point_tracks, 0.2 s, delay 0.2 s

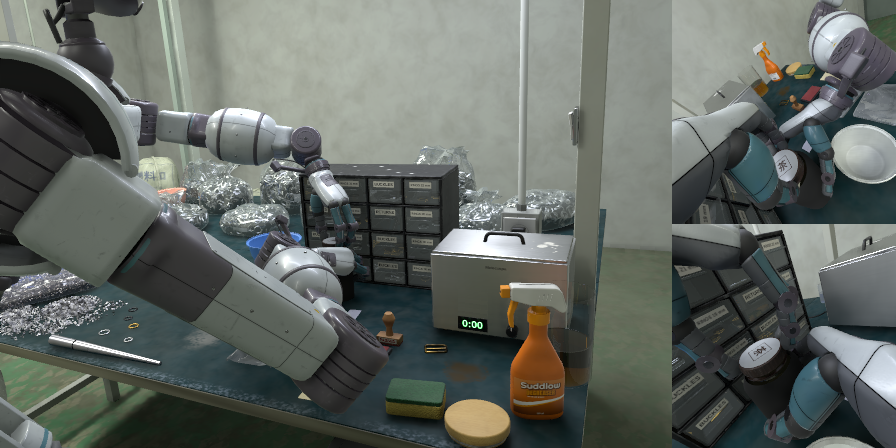R 5 123 1413, 7 37 92, 100 -7 -5, 76, tips 22 6 153, 30 103 155, 6 103 155. L -9 35 1392, 7 96 26, -60 -16 78, 53, tips 22 -22 153, 30 -96 155, 6 -96 154. Camera 1293, -7 -96 -27
0: (333.4, 256.2, 1.302)
1: (318.1, 272.4, 1.415)
2: (355.7, 270.0, 1.411)
3: (0.022, 0.006, 0.153)
4: (0.030, 0.103, 0.155)
5: (0.006, 0.103, 0.155)
10: (327.9, 190.3, 1.361)
11: (322.9, 234.4, 1.420)
12: (340.3, 239.8, 1.363)
13: (0.022, -0.022, 0.153)
14: (0.030, -0.096, 0.155)
15: (0.006, -0.096, 0.154)

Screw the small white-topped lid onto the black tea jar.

0: (333.6, 256.1, 1.302)
1: (321.1, 272.1, 1.415)
2: (352.8, 270.0, 1.411)
3: (0.023, 0.037, 0.150)
4: (0.030, 0.083, 0.153)
5: (0.006, 0.093, 0.153)
10: (328.0, 190.6, 1.362)
11: (322.4, 234.5, 1.423)
12: (340.6, 240.3, 1.363)
13: (0.021, -0.020, 0.153)
14: (0.029, -0.098, 0.155)
15: (0.006, -0.099, 0.154)
